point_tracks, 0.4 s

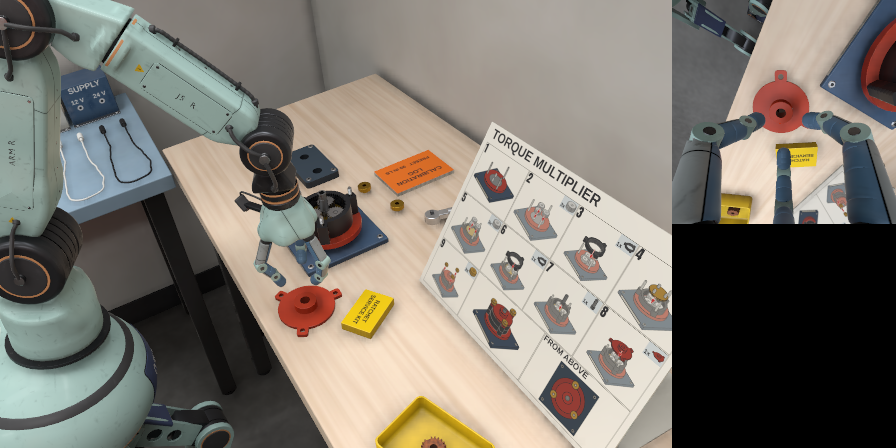R -61 77 1060, 14 77 62, 89 -37 26, 49, tips 0 -33 147, 28 16 147, -28 16 146. Base. Camera 791, -14 -77 -62
0: (284.2, 213.3, 0.985)
1: (279.0, 278.0, 1.051)
2: (316.7, 261.6, 1.069)
3: (0.000, -0.033, 0.147)
4: (0.028, 0.016, 0.147)
5: (-0.028, 0.016, 0.146)
base: (0.000, 0.000, 0.000)

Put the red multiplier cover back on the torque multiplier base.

0: (285.7, 224.9, 0.994)
1: (280.0, 288.7, 1.059)
2: (318.0, 272.2, 1.077)
4: (0.029, 0.016, 0.147)
5: (-0.029, 0.016, 0.147)
